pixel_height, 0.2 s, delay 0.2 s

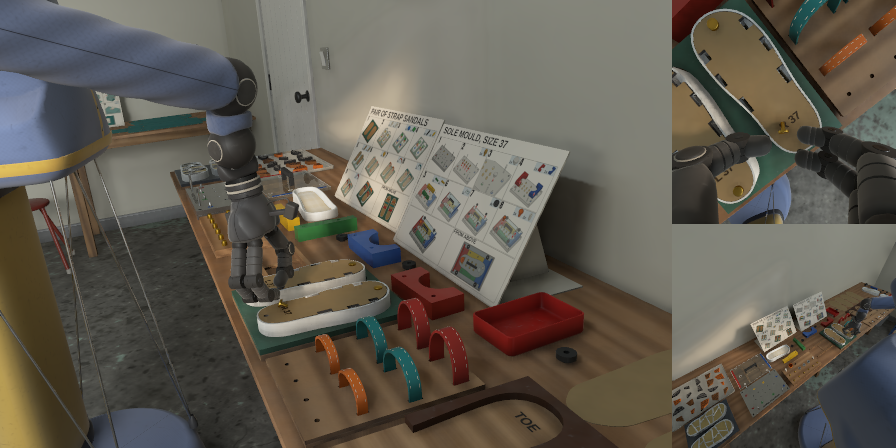R -146 420 915, 14 99 -5, -38 1 -92, 27, tips 0 -26 159, 15 24 160, -15 24 160. Base. Camera 474, -3 32 95, 100 9 0

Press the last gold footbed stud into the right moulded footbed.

R273292053500499500501t500500500i500500500m500500501
